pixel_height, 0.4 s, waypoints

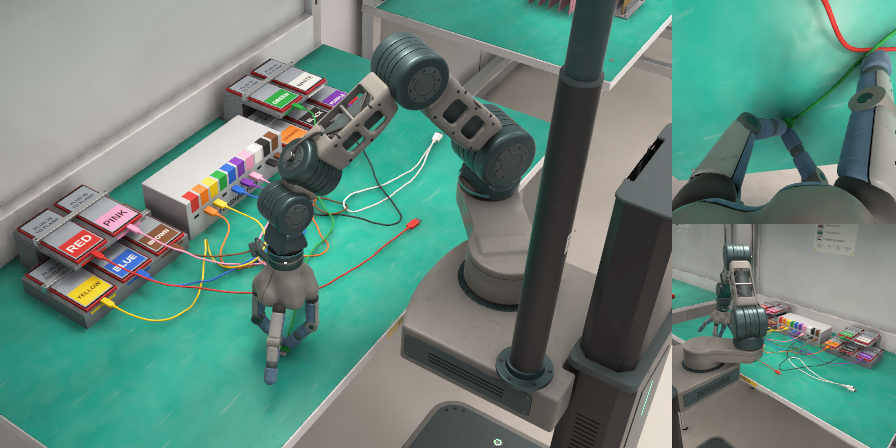R -90 1171 1084, -3 99 -17, 98 0 -18, 0, tips 0 -8 155, 118 0 143, 0 8 155, -109 0 149. Base. Camera 1201, 0 64 77, 100 0 0

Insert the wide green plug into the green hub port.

R271293067499546501500t500513492i491500507m500480486r506500504
